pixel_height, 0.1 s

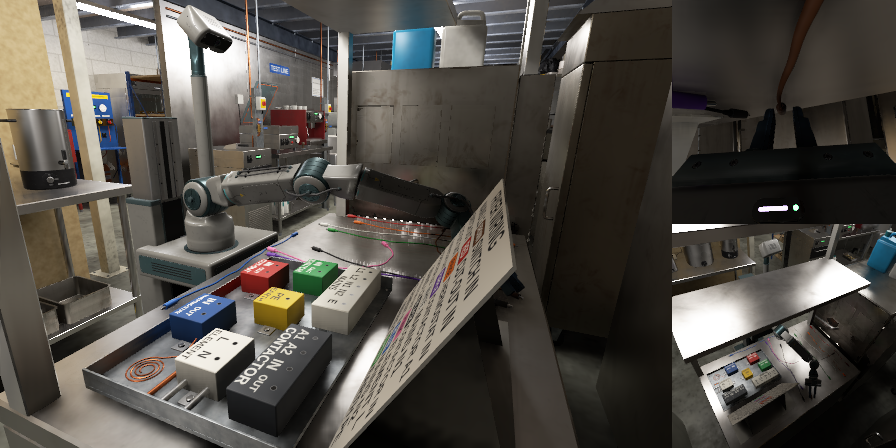R 379 337 702, 42 58 -70, 86 0 51, 22. Base. Camera 356, 0 28 96, 100 -1 0

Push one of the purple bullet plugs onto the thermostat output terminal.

R505278032500499500500 B500500500
